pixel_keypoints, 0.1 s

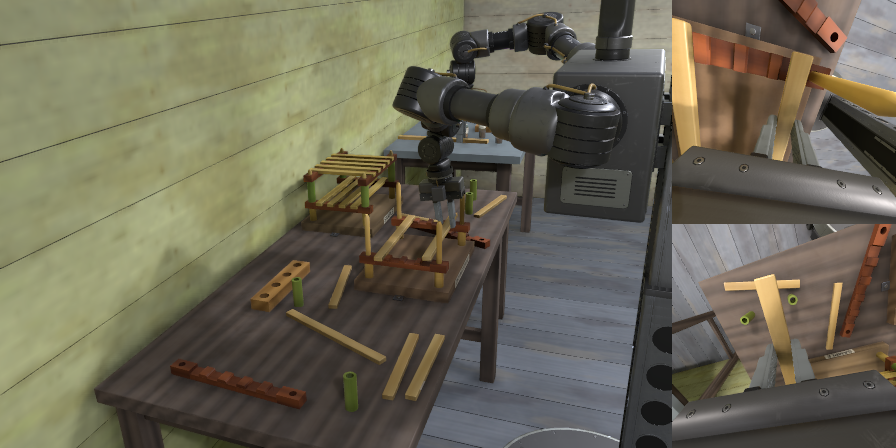R 402 -277 1924, 6 93 37, -44 36 -82, 21. L 295 -3 1598, 19 93 31, 90 -4 -43, 21. Base. Camera 715, -6 -93 -37

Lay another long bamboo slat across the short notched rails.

R624314500624369496622372505 L603434501612499504605499498 B500500500
